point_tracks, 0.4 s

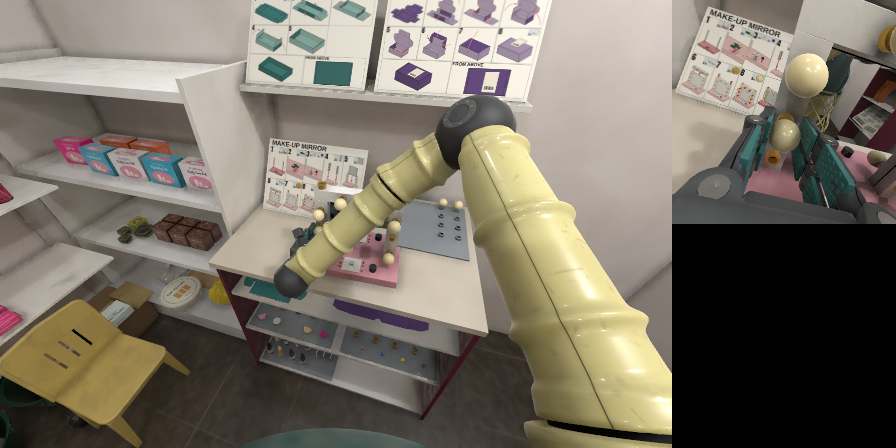R -55 28 834, 23 -47 86, 97 15 -18, 32. Base. Camera 677, 0 -78 -63
0: (305.6, 253.0, 0.731)
1: (310.1, 230.6, 0.838)
2: (325.7, 233.1, 0.829)
base: (0.000, 0.000, 0.000)

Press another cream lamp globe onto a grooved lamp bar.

0: (304.9, 253.7, 0.729)
1: (307.6, 230.8, 0.838)
2: (327.6, 234.1, 0.825)
